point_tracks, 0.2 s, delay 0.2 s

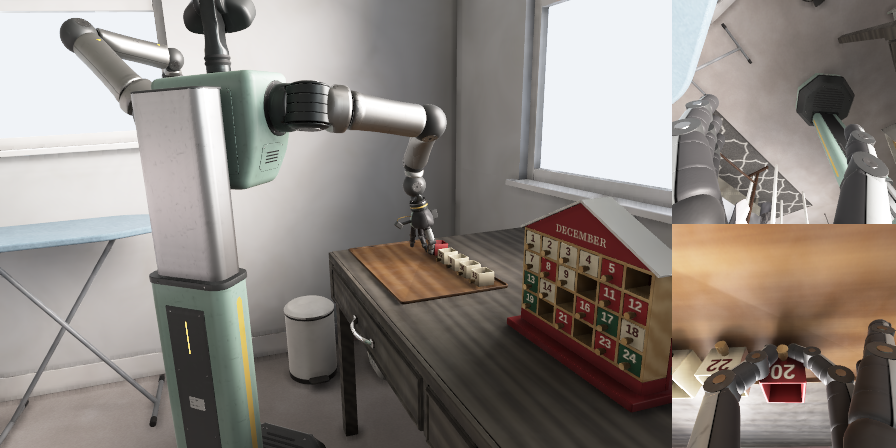R 322 87 1609, 26 93 26, -25 -20 95, 7, tips 0 -14 144, 23 89 140, 0 10 146, -23 86 141. L -551 -272 1653, 5 97 24, 91 5 -41, 126, tips 0 76 145, 23 -74 147, 0 -74 147, -23 -74 147. Base. Camera 1303, -5 -97 -24
0: (420.2, 215.7, 1.577)
1: (429.1, 248.9, 1.596)
2: (425.7, 246.9, 1.621)
3: (0.000, -0.014, 0.144)
4: (0.023, 0.089, 0.140)
5: (0.000, 0.010, 0.146)
6: (-0.023, 0.086, 0.141)
10: (176.3, 112.6, 1.624)
11: (197.0, 146.7, 1.623)
12: (165.3, 147.4, 1.682)
13: (0.000, 0.076, 0.145)
14: (0.023, -0.074, 0.147)
15: (0.000, -0.074, 0.147)
16: (-0.023, -0.074, 0.147)
base: (0.000, 0.000, 0.000)

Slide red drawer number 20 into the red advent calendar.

0: (420.9, 202.6, 1.548)
1: (429.5, 236.3, 1.570)
2: (426.9, 235.0, 1.589)
3: (0.000, -0.005, 0.140)
4: (0.023, 0.086, 0.142)
5: (0.000, -0.005, 0.139)
6: (-0.023, 0.080, 0.144)
10: (176.2, 112.6, 1.624)
11: (196.9, 146.7, 1.623)
12: (165.2, 147.4, 1.682)
